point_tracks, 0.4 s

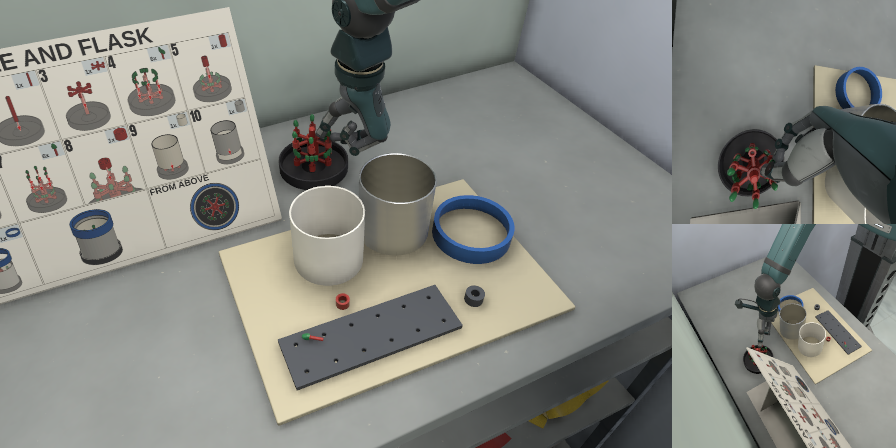R -1 -123 825, -60 39 70, 75 59 31, 3, tips 22 22 126, 20 39 113, 6 40 64. Base. Camera 573, -1 -70 -72
0: (386.2, 100.1, 0.741)
1: (328.7, 138.3, 0.822)
2: (339.8, 147.8, 0.829)
3: (0.022, 0.022, 0.126)
4: (0.020, 0.039, 0.113)
5: (0.006, 0.040, 0.064)
base: (0.000, 0.000, 0.000)

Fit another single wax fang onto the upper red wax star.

0: (386.2, 100.0, 0.741)
1: (327.5, 137.3, 0.821)
2: (341.0, 148.7, 0.829)
3: (0.023, 0.017, 0.126)
base: (0.000, 0.000, 0.001)
